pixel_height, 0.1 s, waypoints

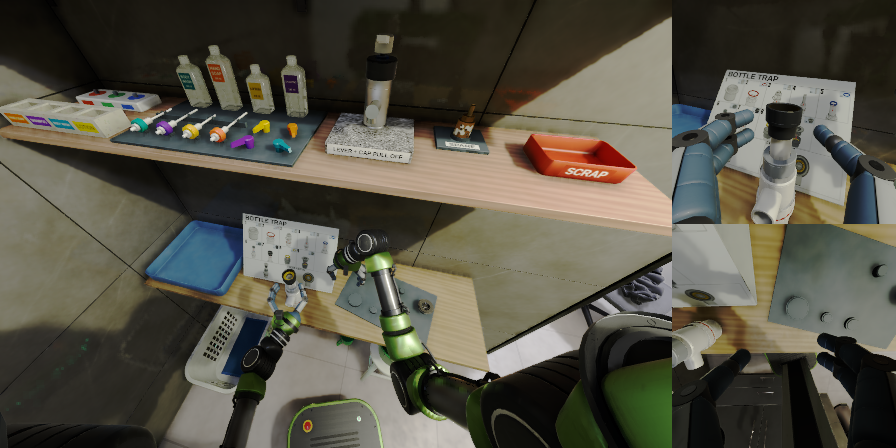R 39 721 402, 2 100 0, 99 -2 -15, 73, tips 0 -46 145, 12 44 146, -12 44 147. L -166 728 371, -7 -7 100, 100 0 7, 65, tips 0 42 145, 12 -41 146, -12 -40 146. Base. Camera 934, 0 73 68, 100 0 0

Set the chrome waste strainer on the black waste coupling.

R365283190500496500501t500499500i500500500m500500500 L288281207499500500501t500500500i500500500m500500500 B500500500
